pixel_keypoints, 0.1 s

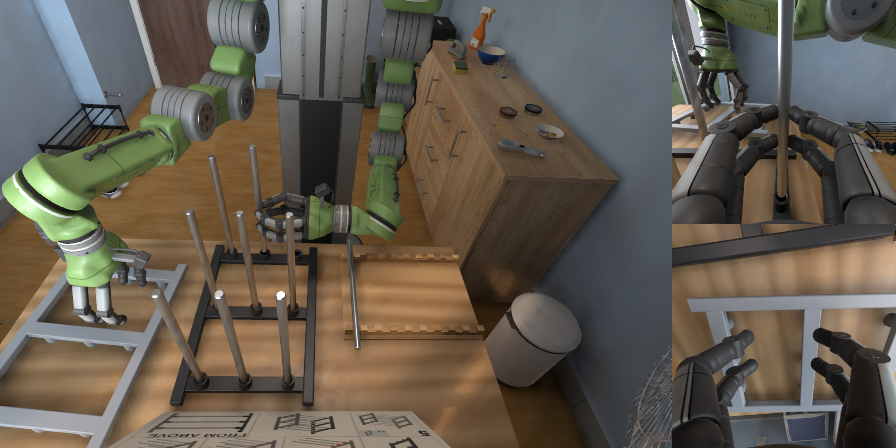R -389 133 642, -6 71 70, -7 70 -71, 61, tips 18 -39 147, 18 39 147, -18 39 147, -18 -39 147. L -154 -17 741, -100 -4 -6, -1 -70 71, 6, tips 18 10 146, 18 -12 146, -18 -12 146, -18 10 146. Base. Camera 666, 6 -71 -70

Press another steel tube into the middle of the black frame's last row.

R259544500298579503273640497t500500500i500500500m500500500r500500500 L483497512427488509426498515t500476487i500536477m500536478r500466479 B500500500
